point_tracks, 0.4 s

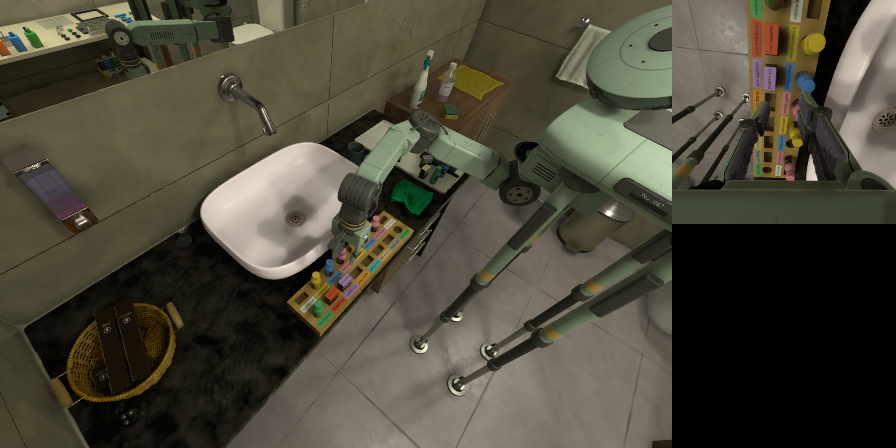R 27 84 850, -8 62 78, -81 -50 31, 36. Base. Camera 864, 7 -62 -78
0: (350.0, 227.1, 0.756)
1: (353.3, 258.9, 0.841)
2: (336.5, 248.1, 0.858)
base: (0.000, 0.000, 0.000)

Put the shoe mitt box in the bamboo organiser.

0: (364.0, 197.7, 0.814)
1: (366.6, 229.4, 0.901)
2: (349.4, 221.5, 0.915)
